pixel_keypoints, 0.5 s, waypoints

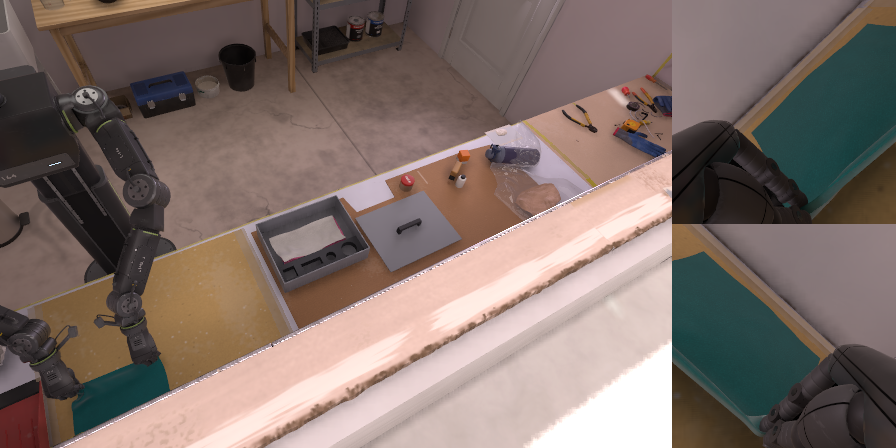R -696 441 1080, -3 56 83, 49 73 -48, 0, tips 12 37 105, 19 41 105, 5 36 105, -11 38 102, -24 40 92. L -540 384 1132, -9 58 81, -41 -76 50, 0, tips 14 -30 106, 19 -42 105, 2 -38 106, -11 -38 102, -24 -40 92. Base. Camera 1248, 7 -56 -83

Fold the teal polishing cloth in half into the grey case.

R213724473238735476239745476t502518493i497490496m499496498r500501500l500501500 L292677474306693477307703477t500479492i497511495m502505497r500500500l500499500 B500500500
